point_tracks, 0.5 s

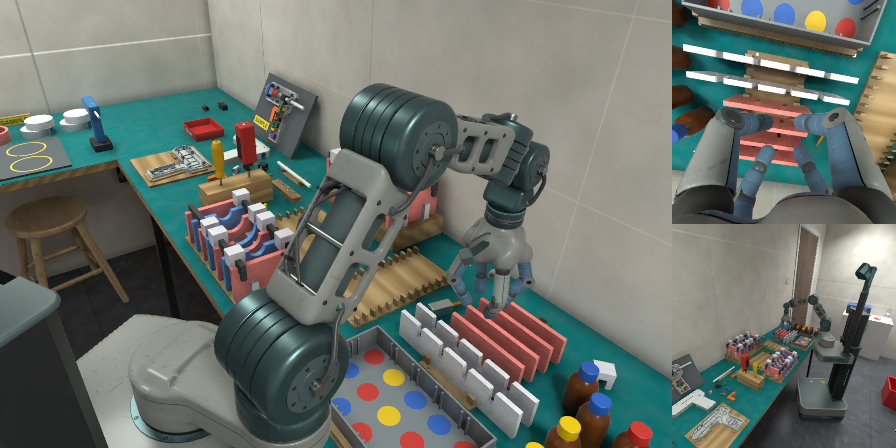R 262 128 872, -2 85 53, 2 -53 85, 45, tips 0 -32 158, 32 0 157, 0 32 157, -32 0 158. Base. Camera 699, 1 -85 -53
0: (497.4, 239.4, 0.809)
1: (488.8, 308.8, 0.845)
2: (480.2, 284.5, 0.900)
3: (0.000, -0.032, 0.158)
4: (0.032, 0.000, 0.157)
5: (0.000, 0.032, 0.157)
6: (-0.032, 0.000, 0.158)
base: (0.000, 0.000, 0.000)

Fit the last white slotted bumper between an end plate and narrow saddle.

0: (579.0, 258.1, 0.780)
1: (564.4, 329.2, 0.816)
2: (556.4, 303.2, 0.871)
4: (0.031, 0.000, 0.158)
5: (0.000, 0.032, 0.158)
6: (-0.031, 0.000, 0.158)
